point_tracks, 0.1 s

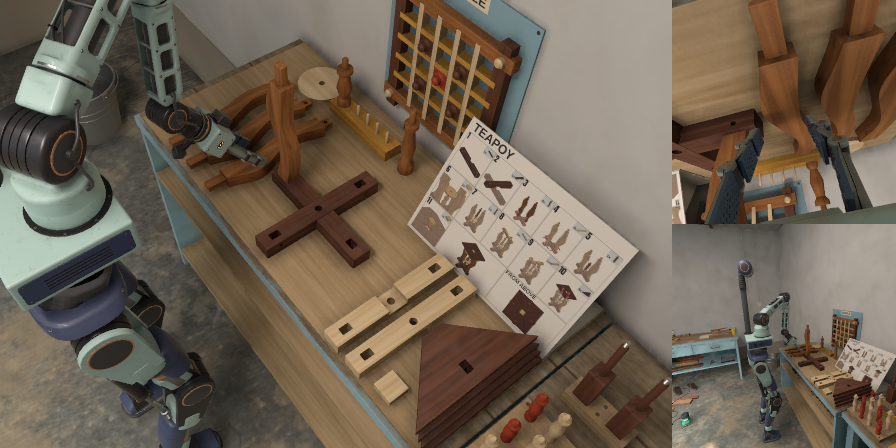R -203 -172 1556, 48 18 86, -61 -64 47, 64. Base. Camera 1247, 1 -59 -81
0: (217.2, 135.4, 1.453)
1: (259.0, 160.7, 1.536)
2: (239.5, 139.9, 1.576)
base: (0.000, 0.000, 0.000)

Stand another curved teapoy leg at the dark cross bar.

0: (220.1, 139.9, 1.470)
1: (261.3, 164.5, 1.554)
2: (241.9, 143.7, 1.593)
